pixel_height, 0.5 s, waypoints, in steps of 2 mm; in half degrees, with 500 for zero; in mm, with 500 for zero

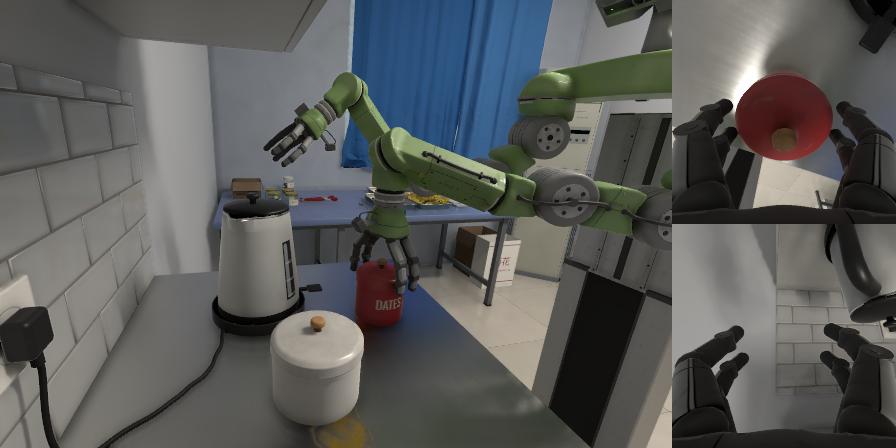R -147 80 848, -72 64 -28, 36 0 -93, 89, tips 18 -53 147, 18 53 147, -18 53 147, -18 -53 147. L 108 300 630, -1 100 0, -62 0 78, 116, tips 19 67 147, 18 -66 147, -18 -66 147, -18 66 147. Camera 1364, 1 29 96, 100 -4 0

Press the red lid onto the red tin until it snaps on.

R276153642500500500501t500500500i500500500m500500500r500500500 L394240566500500500501t500500500i500499500m500499500r500501500
